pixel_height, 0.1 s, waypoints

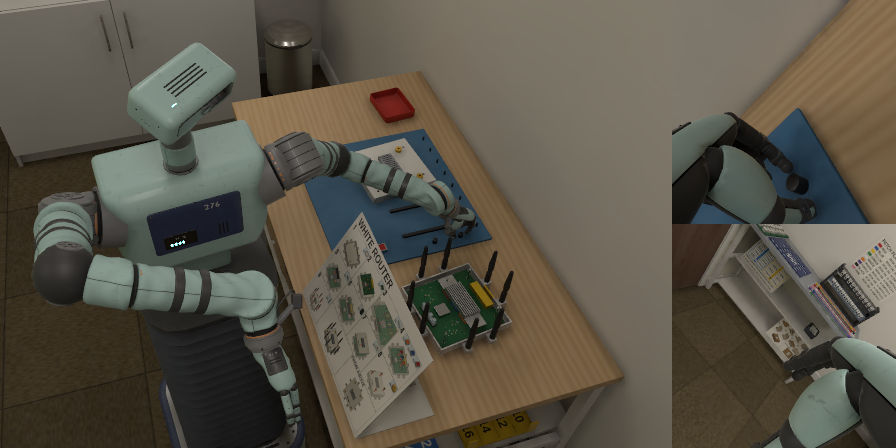R -64 1056 545, 0 100 0, 40 0 -92, 81, tips 13 -10 103, 18 89 104, 3 90 105. L 386 1385 1217, 2 100 3, -91 3 -41, 17, tips 13 -17 104, 12 -59 106, 6 -36 59. Base. Camera 1405, 2 74 67, 100 -2 0

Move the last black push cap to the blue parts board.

R284394349500500500500 L461231026500500500504t500503500i500501500m500499502 B500500500
